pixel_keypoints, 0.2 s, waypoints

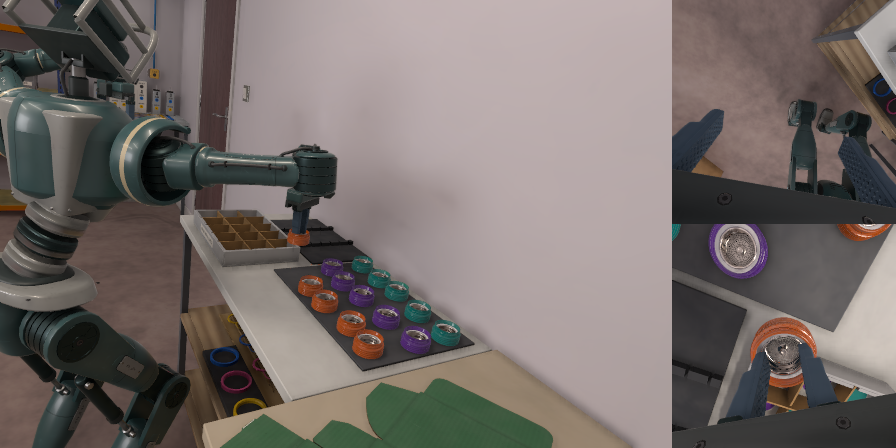R -103 18 1203, -15 95 29, -42 21 -88, 29. L -692 -323 1347, -15 94 30, 89 26 -37, 110. Base. Camera 499, 15 -94 -30

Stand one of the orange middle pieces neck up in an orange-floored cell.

R458439539459494540448501536 L280287500 B500500500
